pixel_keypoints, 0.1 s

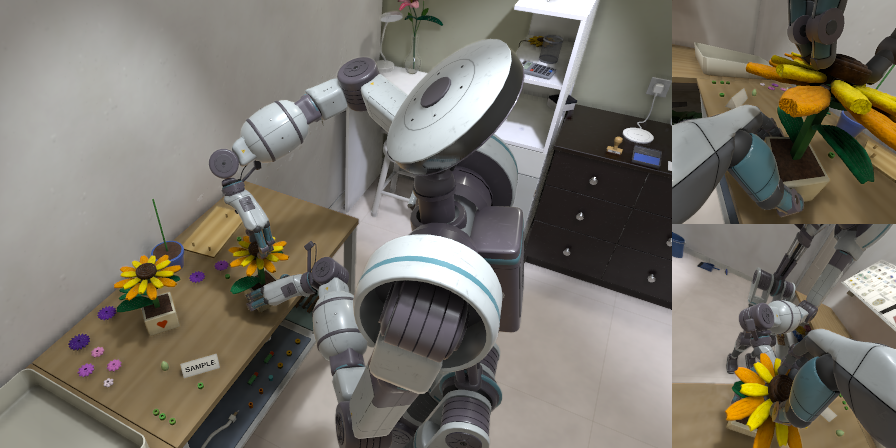R -224 59 1554, 1 77 64, 55 53 -64, 48, tips 21 23 153, 34 90 155, 9 93 154. L -219 207 1657, -48 15 86, 76 -41 50, 85, tips 22 -2 153, 30 -108 155, 6 -108 154. Base. Camera 1271, 0 -77 -64

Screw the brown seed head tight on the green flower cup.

R418481500418521497427537503t500507499i500495499m500495499 L444595501440588498416609503t500487501i500509500m500505500 B500500500
